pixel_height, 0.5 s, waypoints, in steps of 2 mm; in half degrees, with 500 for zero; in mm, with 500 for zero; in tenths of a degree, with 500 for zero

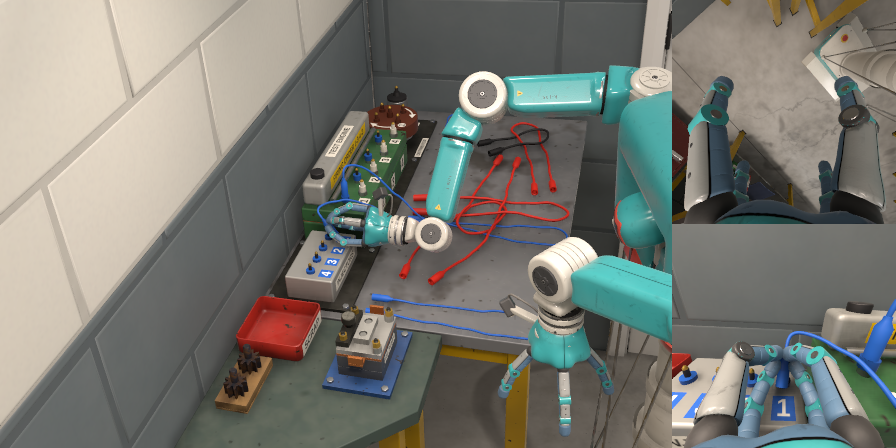R -94 975 1484, -95 -4 30, 20 67 72, 13, tips 0 -10 120, 7 0 121, 0 16 123, -13 0 123. L 235 897 889, 0 100 1, 4 -1 100, 126, tips 0 73 123, 73 0 123, 0 -73 123, -73 0 123. Base. Camera 1881, -5 55 83, 100 9 0

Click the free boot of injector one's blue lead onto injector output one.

R331229441496500486487t500501500i499500499m500491496r508500496 L555388492
